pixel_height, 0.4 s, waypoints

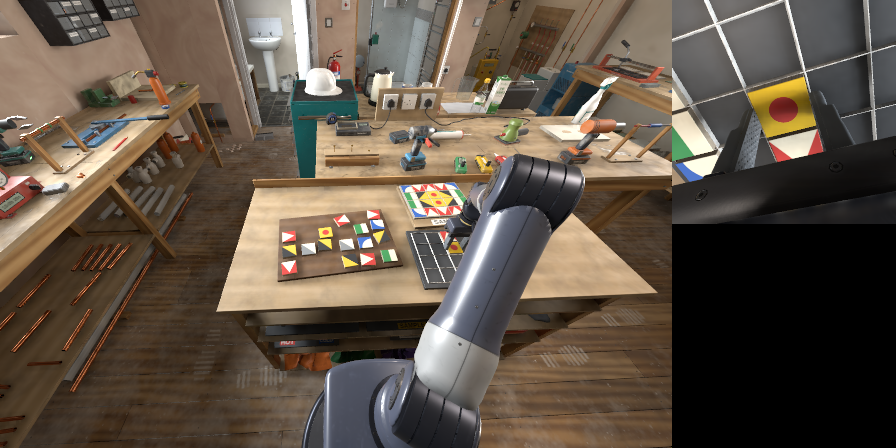R 415 641 505, 0 100 1, -100 0 -4, 47. Base. Camera 674, 0 72 69, 100 0 0

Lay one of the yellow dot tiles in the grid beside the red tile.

R454245032500500500511 B500500500
